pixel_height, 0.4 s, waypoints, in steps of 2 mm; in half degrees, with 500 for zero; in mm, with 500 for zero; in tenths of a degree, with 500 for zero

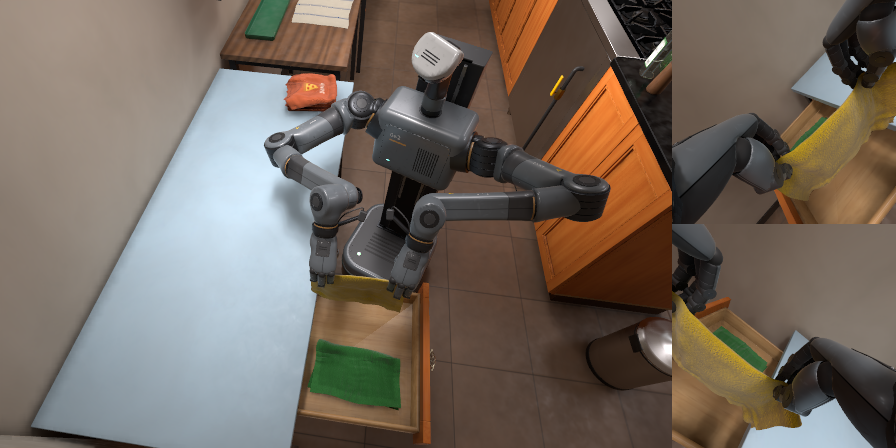R -2 866 396, 0 100 1, -13 1 -99, 1, tips 20 41 122, 25 59 125, 6 58 125, -13 52 121. L 178 863 369, 0 100 0, 37 0 93, 2, tips 16 -41 121, 25 -59 125, 6 -60 125, -13 -54 121. Base. Camera 1841, 2 84 54, 100 -2 0

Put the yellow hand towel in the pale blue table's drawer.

R337284479499499499499t500521490i499483493m500492496r500500500 L405293481500499500498t504480491i499515494m500508496r500499500 B500500500
